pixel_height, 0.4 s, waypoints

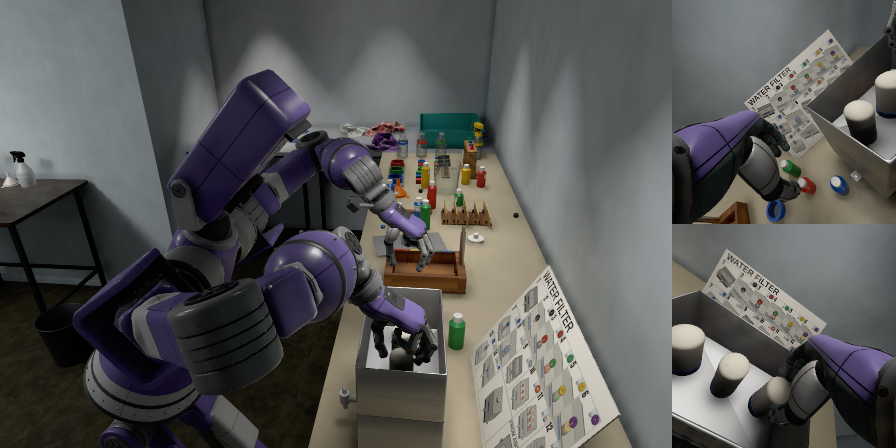R 88 554 638, -1 100 0, 98 1 -19, 44, tips 15 17 124, 24 76 125, 6 76 125, -10 43 56. L 136 544 925, 0 100 1, -94 0 33, 45, tips 15 -16 124, 24 -77 125, 6 -77 126, -10 -40 66. Base. Camera 818, -2 43 90, 100 4 0

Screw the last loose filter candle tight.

R401351265500410499502t500499500i500501500m500500500r500498507 L406262273500500500499t500500500i500500500m500500500r500500500 B500500500
